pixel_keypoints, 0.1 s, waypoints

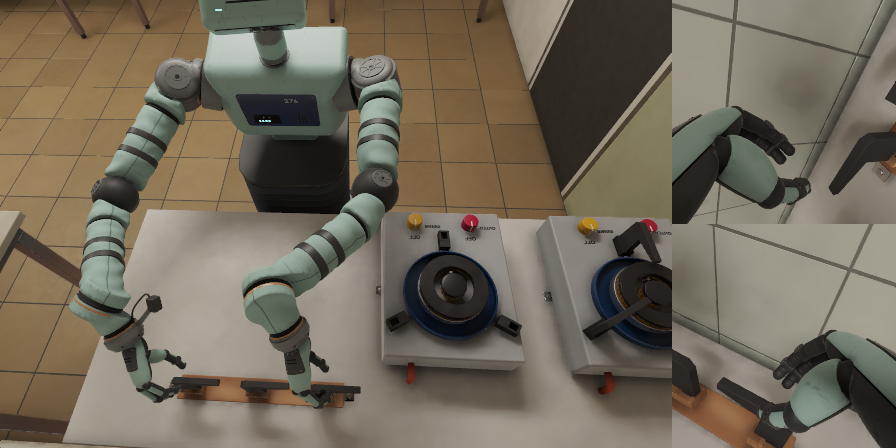R -300 290 731, 54 44 72, -2 86 -51, 27, tips 13 20 104, 18 59 105, 3 59 105. L -22 274 675, 54 44 72, 3 -86 51, 26, tips 13 -20 104, 17 -59 105, 4 -59 105. Base. Camera 1673, -4 -52 -85

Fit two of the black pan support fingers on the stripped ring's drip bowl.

R287711521347712516342744521t500500500i500500500m500500500 L447720557488714551487759548t500500500i500500500m500500500 B501499500
